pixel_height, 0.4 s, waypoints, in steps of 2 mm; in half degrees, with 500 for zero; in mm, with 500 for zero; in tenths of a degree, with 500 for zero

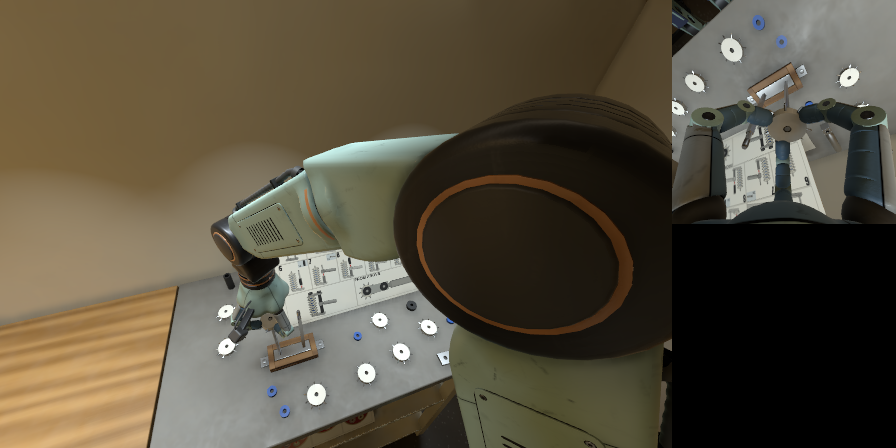R -136 507 291, 0 100 0, -74 1 67, 35, tips 0 -22 131, 24 12 132, -24 12 132. Base. Camera 1534, 0 63 78, 100 0 0

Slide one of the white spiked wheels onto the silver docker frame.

R272324510500500500485t500504498i488497495m512496494 B500500500
